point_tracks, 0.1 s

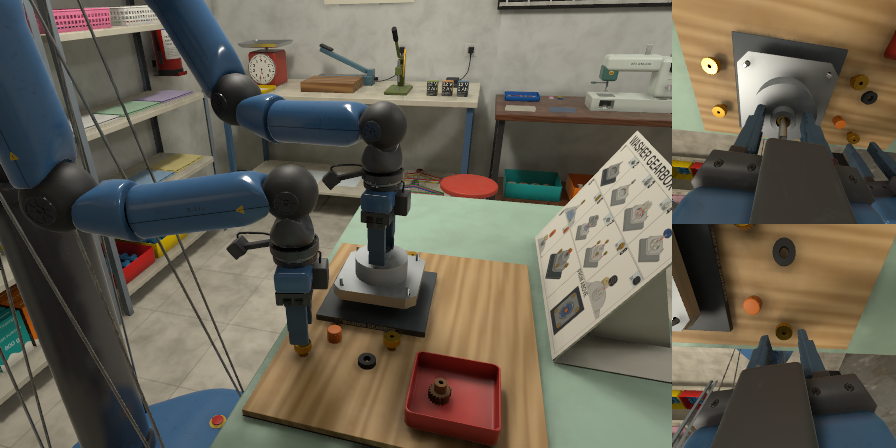R -54 158 721, 3 90 44, -5 45 -89, 38. L 81 46 832, 3 90 44, -34 43 -84, 52. Base. Camera 1367, -3 -90 -44
0: (294.6, 258.4, 0.668)
1: (302.1, 313.6, 0.747)
2: (297.6, 337.9, 0.695)
10: (381.5, 186.1, 0.779)
11: (375.3, 258.6, 0.802)
12: (385.7, 239.6, 0.862)
base: (0.000, 0.000, 0.000)

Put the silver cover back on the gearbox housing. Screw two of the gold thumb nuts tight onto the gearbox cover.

0: (294.7, 258.5, 0.667)
1: (302.3, 313.7, 0.747)
2: (297.8, 338.0, 0.695)
10: (381.8, 177.2, 0.772)
11: (375.5, 250.7, 0.795)
12: (386.0, 232.1, 0.855)
